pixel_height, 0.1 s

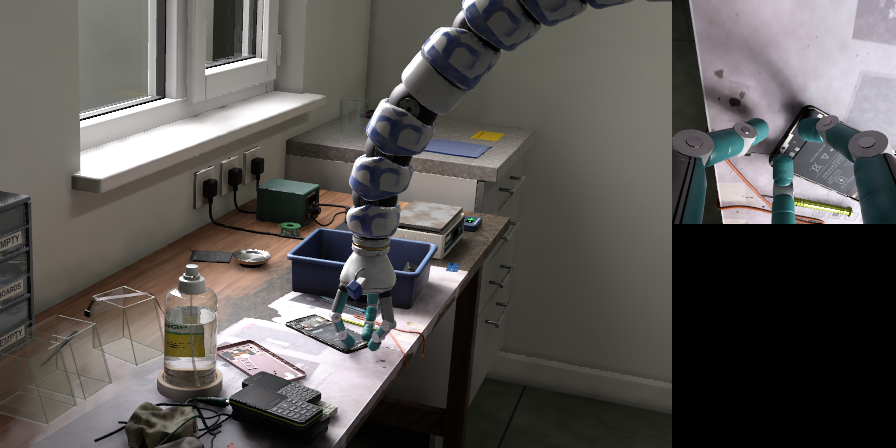R 81 641 1537, -1 100 1, -70 -2 72, 29, tips 0 -23 147, 19 10 147, -20 10 147. Camera 663, 2 28 96, 100 -6 0

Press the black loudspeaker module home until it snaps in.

R361337020500500500506t500500500i501507503m500506502
